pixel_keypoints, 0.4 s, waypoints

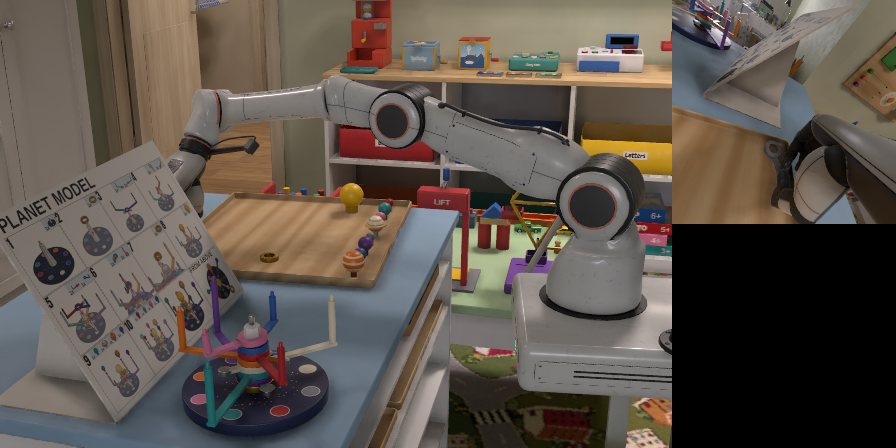R -306 57 1600, -1 96 27, -59 21 -78, 0, tips 25 52 154, 27 78 156, 9 61 102, -14 57 90, -30 56 81. Base. Camera 590, -2 -94 -33

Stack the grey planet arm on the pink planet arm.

R337432494t501508497i501491496m500500493r500501494l501502495 B500500500
